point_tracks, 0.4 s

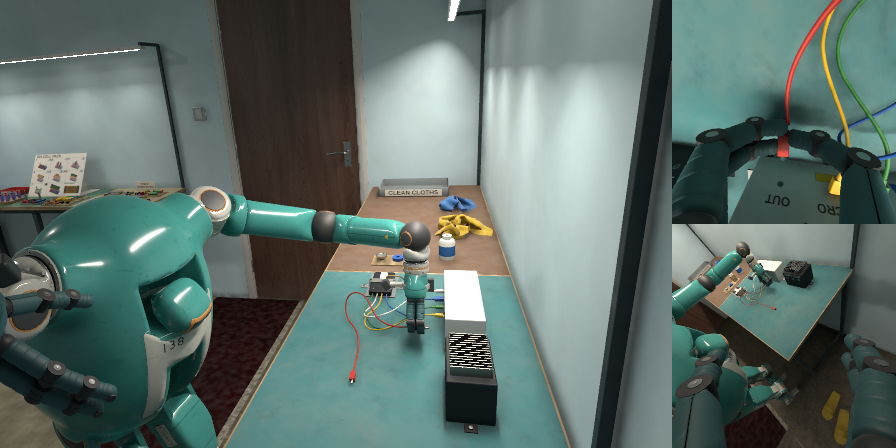R -277 135 494, 59 37 72, 48 56 -68, 126, tips 0 -75 146, 12 74 147, -12 74 147. L 197 259 1082, 5 98 18, 23 -19 96, 3, tips 0 12 129, 12 -5 129, -12 -11 130. Base. Camera 631, -7 -95 -31
0: (-43.7, 322.0, 0.407)
1: (79.9, 300.0, 0.543)
2: (93.6, 398.2, 0.444)
3: (0.000, -0.075, 0.146)
4: (0.012, 0.074, 0.147)
5: (-0.012, 0.074, 0.147)
10: (415.0, 282.0, 1.061)
11: (416.2, 327.3, 1.093)
12: (415.6, 331.1, 1.072)
13: (0.000, 0.012, 0.129)
14: (0.012, -0.005, 0.129)
15: (-0.012, -0.011, 0.130)
base: (0.000, 0.000, 0.000)

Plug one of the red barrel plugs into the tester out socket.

0: (-43.6, 322.0, 0.407)
1: (80.0, 300.1, 0.543)
2: (93.7, 398.3, 0.444)
10: (415.0, 281.9, 1.061)
11: (416.2, 327.4, 1.092)
12: (415.7, 330.8, 1.073)
13: (0.000, -0.005, 0.117)
14: (0.012, 0.007, 0.121)
15: (-0.012, 0.005, 0.121)
